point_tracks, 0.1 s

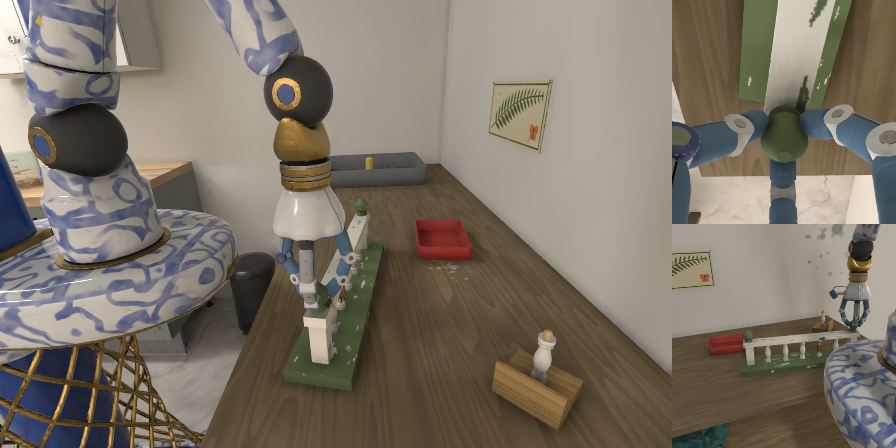R -27 92 455, 5 93 37, 83 17 -54, 24, tips 0 -20 146, 17 10 145, -17 9 146. Base. Camera 391, -6 -92 -38
0: (308.0, 206.9, 0.411)
1: (302.9, 286.1, 0.467)
2: (328.4, 294.9, 0.444)
3: (0.000, -0.020, 0.146)
4: (0.017, 0.010, 0.145)
5: (-0.017, 0.009, 0.146)
base: (0.000, 0.000, 0.000)

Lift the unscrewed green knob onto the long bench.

0: (308.2, 206.7, 0.411)
1: (304.7, 290.1, 0.457)
2: (325.8, 290.1, 0.454)
3: (0.000, -0.009, 0.141)
4: (0.004, 0.002, 0.139)
5: (-0.002, 0.002, 0.138)
